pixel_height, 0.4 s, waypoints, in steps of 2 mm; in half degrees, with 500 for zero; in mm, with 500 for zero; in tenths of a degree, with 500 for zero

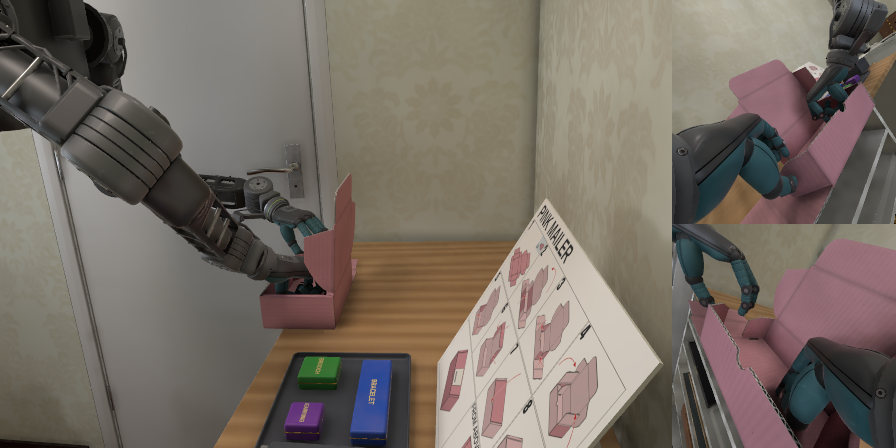R -85 449 978, 20 96 18, 88 -26 39, 0, tips 21 44 80, 18 45 124, 6 44 75, -10 40 66. L -88 410 1141, 36 86 -37, -59 51 62, 30, tips 16 -26 124, 21 -70 125, 4 -72 125, -12 -72 122. Base. Camera 1283, -2 28 96, 100 7 0

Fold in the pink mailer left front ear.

R307309410499500502500t501501501i498509503m500500500r500500500 L313260439501532504516t498511501i500495501m500496501r500496500 B500500500
